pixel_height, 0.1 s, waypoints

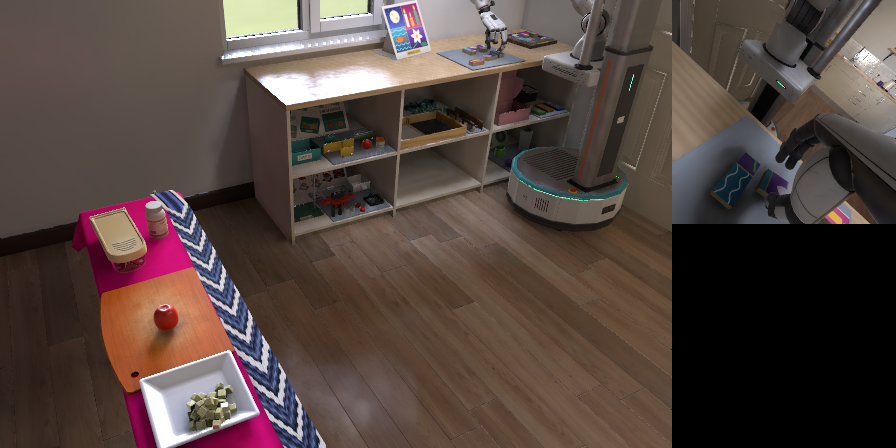R 889 934 3256, 2 100 2, 62 0 -79, 50, tips 21 31 176, 34 102 178, 9 102 178, -14 57 94, -31 55 85. Base. Camera 1005, 0 54 84, 100 -1 0

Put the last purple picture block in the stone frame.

R493047070498504502499t500500500i500500500m500500500r500500500l500500500 B500500500
